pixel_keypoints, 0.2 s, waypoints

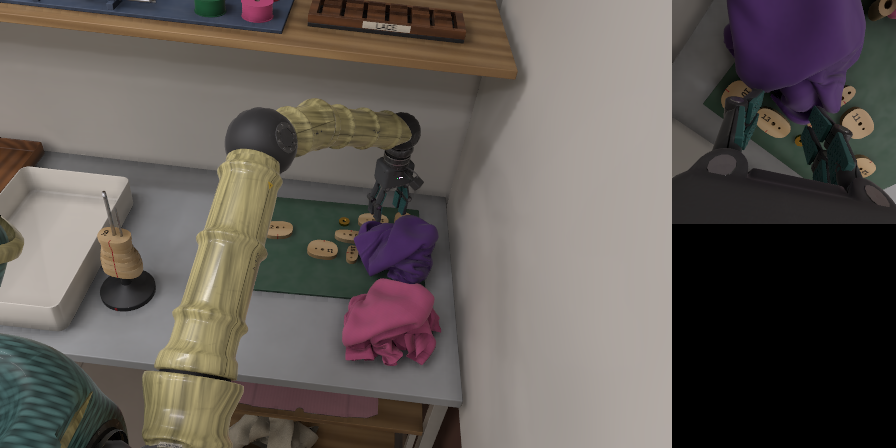R 132 -41 1466, -8 74 67, -90 24 -37, 61. Base. Camera 1058, 8 -74 -67

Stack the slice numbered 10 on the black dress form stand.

R570422524577476517547477531 B500500500
